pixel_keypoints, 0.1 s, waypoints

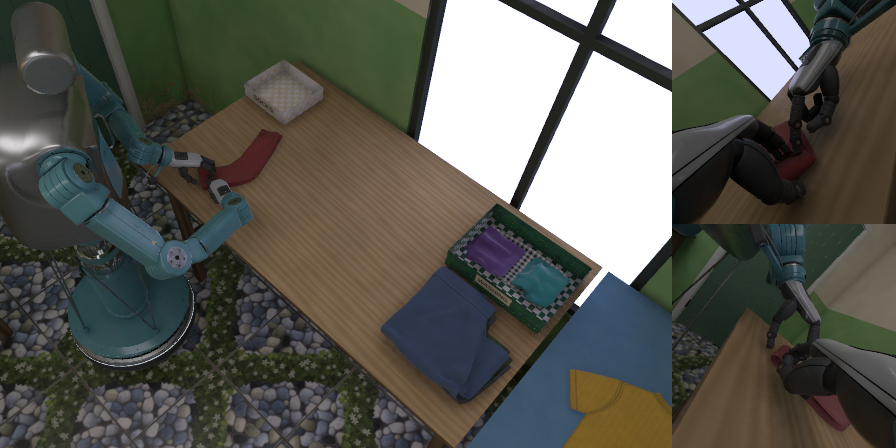R -376 -82 1930, -21 23 95, -40 -91 13, 0, tips 33 78 94, 29 110 122, 6 40 64. L -433 -149 1946, 25 50 83, -93 36 6, 44, tips 15 -18 124, 21 -77 125, 4 -77 125. Base. Camera 1538, 3 -58 -82

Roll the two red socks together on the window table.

R384445499t500501500i500500500m500500500 L349398501363433501372426501t501480496i500514498m500509499 B500500500
